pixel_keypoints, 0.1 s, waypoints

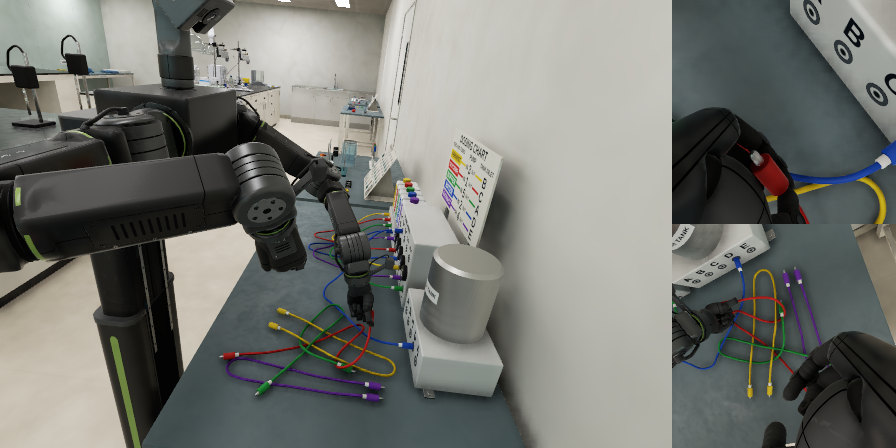R -80 24 566, -22 -11 97, 33 93 18, 11, tips 15 23 90, 14 56 92, 5 37 62, -8 34 55, -18 33 50. L 84 250 845, 12 93 -35, -8 -35 -93, 0, tips 14 -30 90, 16 -42 92, 6 -38 52, -9 -36 47, -18 -35 43. Base. Camera 628, 9 -91 -41

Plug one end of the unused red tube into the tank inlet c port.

R458542500446506499453536501t500500501i500500500m500501501r500500500l501500500 L533593520547664516544665523t502488494i502511492r500500500l501501501 B499500500
